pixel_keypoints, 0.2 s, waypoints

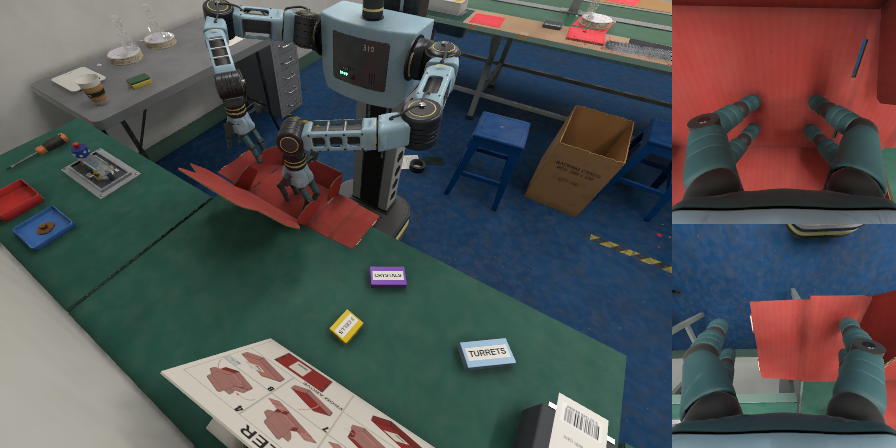R -294 -248 1030, 1 62 78, 81 45 -37, 112, tips 19 -66 131, 19 66 131, -19 73 128, -19 -67 131. L -106 -74 923, 0 63 78, 82 45 -37, 48, tips 19 33 130, 19 -32 130, -19 -36 131, -19 31 130. Base. Camera 1489, -1 -63 -78

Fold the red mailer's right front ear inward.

R406349474401386477430409475t500499500i500500499m500508496r500500500 L461420509475474507455457510t500504501i500496501m500501501r500504501
